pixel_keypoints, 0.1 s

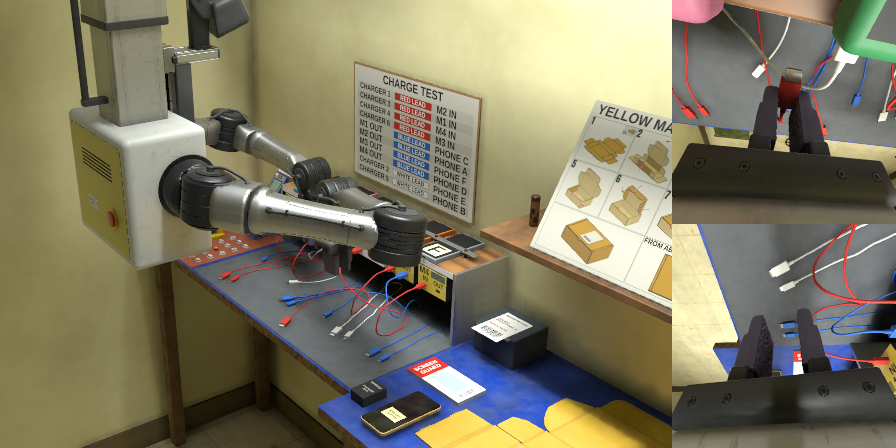R 4 94 1979, 0 92 40, 71 -28 65, 27. L -59 35 2215, 1 92 40, 59 32 -74, 15. Camera 1854, 0 -92 -39

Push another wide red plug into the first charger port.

R501492502497571499504558504 L475453500478521502474517497
